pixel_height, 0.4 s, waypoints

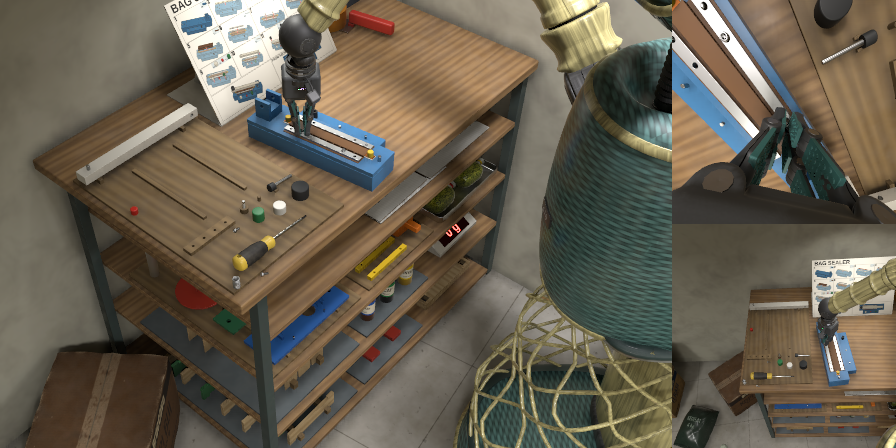R -70 1192 1531, -1 100 5, -100 -1 -9, 7. Base. Camera 1276, 0 70 71, 100 0 0

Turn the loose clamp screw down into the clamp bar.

R304123082500599499493 B500500500
